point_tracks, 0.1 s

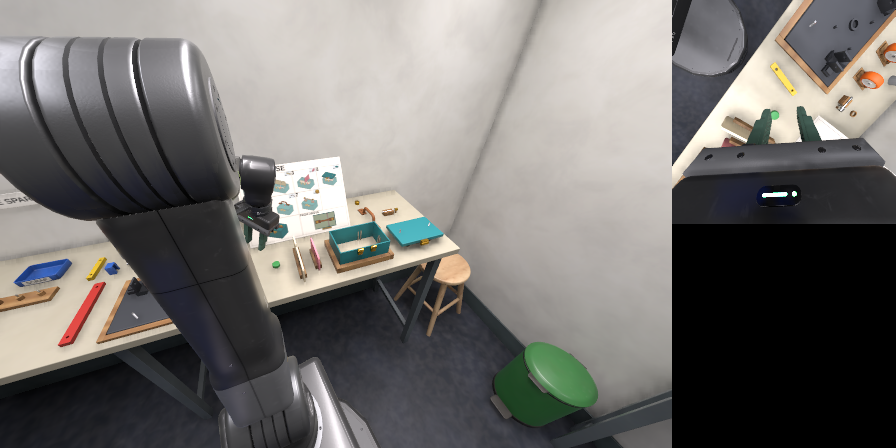R -234 53 649, -26 75 61, -88 -45 17, 36. Base. Camera 613, 0 -79 -61
0: (256.2, 208.6, 0.576)
1: (262.2, 245.7, 0.644)
2: (246.4, 236.8, 0.654)
base: (0.000, 0.000, 0.000)

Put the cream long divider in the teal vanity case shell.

0: (262.6, 211.1, 0.573)
1: (271.3, 245.2, 0.652)
2: (253.9, 238.2, 0.656)
